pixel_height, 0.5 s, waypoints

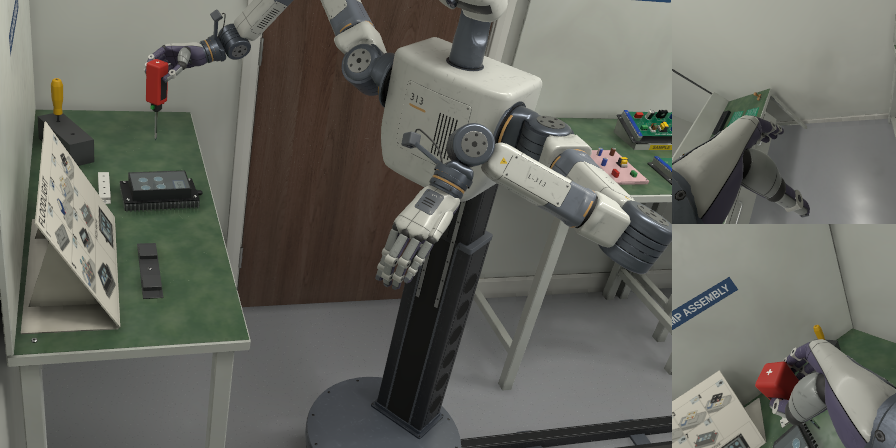R -334 825 1920, -40 42 -81, -90 -1 44, 36, tips 13 21 124, 20 72 125, 4 73 125, -12 73 121, -28 71 109. L 224 754 1109, 0 100 0, 64 0 77, 96, tips 15 12 123, 21 -106 124, 4 -106 125, -13 -107 122, -28 -104 102. Base. Camera 1130, 8 53 84, 99 -14 0

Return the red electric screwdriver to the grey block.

R112060311499523499485t505532490i500481495m500491497r501495499l500500500 L404261376 B500500500
